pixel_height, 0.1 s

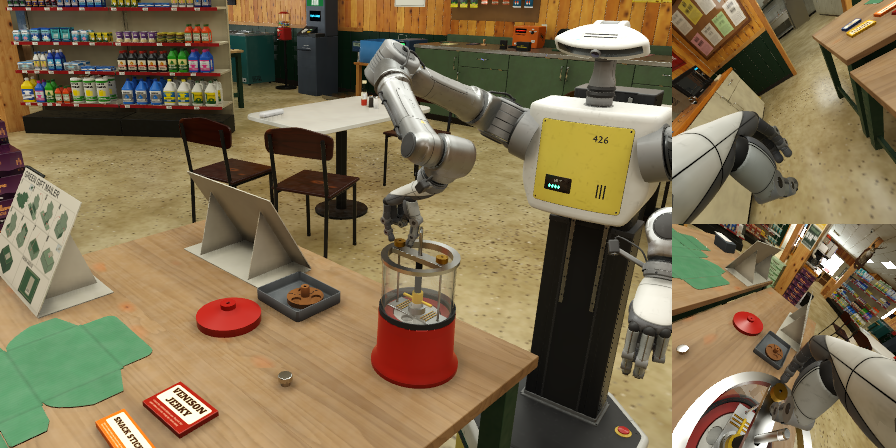R 140 500 1165, 0 100 0, -71 0 71, 18, tips 15 26 134, 17 75 135, 7 46 79, -11 43 71. L 513 590 833, 0 100 0, 50 0 87, 30, tips 15 -27 134, 25 -73 135, 7 -74 135, -11 -44 71. Base. Camera 794, 0 37 93, 100 0 0

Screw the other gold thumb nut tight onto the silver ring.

R399237294499444501501t501500500i500500500m500501501r500500500 L633360204500500500501t500501499i501501500m500500500r500500500
